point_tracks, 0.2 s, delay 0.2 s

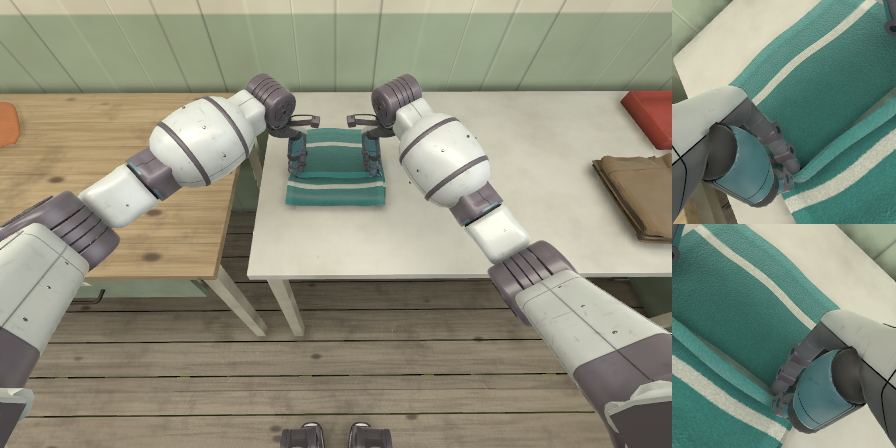R 105 -159 886, 5 79 61, -12 -61 79, 0, tips 23 51 152, 30 70 154, 6 67 153. L -115 -158 887, -5 79 62, -13 61 -78, 0, tips 19 -53 152, 34 -65 154, 5 -67 154. Base. Head 0 58. Camera 706, 0 -53 -85
0: (372.5, 126.6, 0.812)
1: (372.4, 169.2, 0.878)
2: (370.9, 166.0, 0.894)
3: (0.023, 0.051, 0.152)
4: (0.030, 0.070, 0.154)
5: (0.006, 0.067, 0.153)
10: (293.4, 127.0, 0.813)
11: (294.0, 169.5, 0.879)
12: (295.6, 166.2, 0.895)
13: (0.019, -0.053, 0.152)
14: (0.034, -0.065, 0.154)
15: (0.005, -0.067, 0.154)
base: (0.000, 0.000, 0.000)
head: (-0.001, 1.012)

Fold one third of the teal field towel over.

0: (372.6, 126.6, 0.813)
1: (373.2, 170.7, 0.872)
2: (370.3, 164.5, 0.901)
3: (0.021, 0.037, 0.153)
4: (0.030, 0.078, 0.154)
5: (0.006, 0.079, 0.154)
10: (293.3, 127.1, 0.814)
11: (293.1, 171.1, 0.873)
12: (296.1, 164.9, 0.903)
13: (0.022, -0.037, 0.153)
14: (0.030, -0.079, 0.155)
15: (0.006, -0.079, 0.155)
head: (0.002, 1.012)
